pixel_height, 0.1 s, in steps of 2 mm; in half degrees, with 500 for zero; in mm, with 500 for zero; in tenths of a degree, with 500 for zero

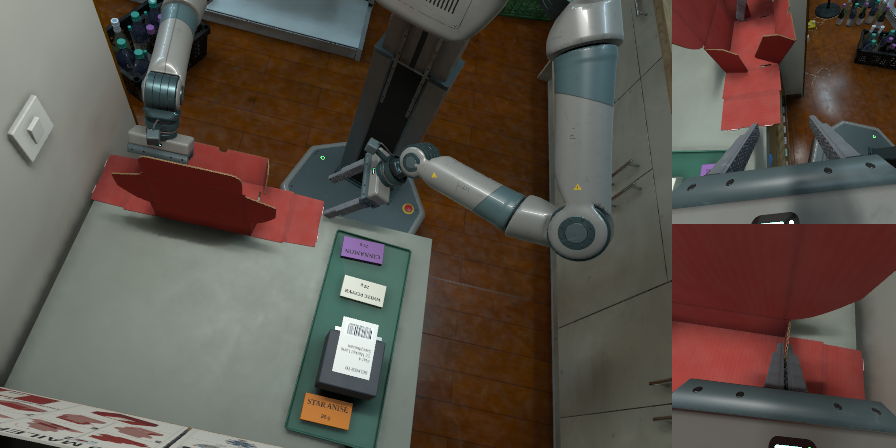R -252 1040 537, -8 85 -52, -99 0 16, 2. L 151 1035 580, -61 79 5, 13 4 99, 92. Base. Camera 1909, 14 89 43, 99 -15 0

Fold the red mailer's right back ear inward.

R160203426504501499498 L340186431500499513512 B500500500
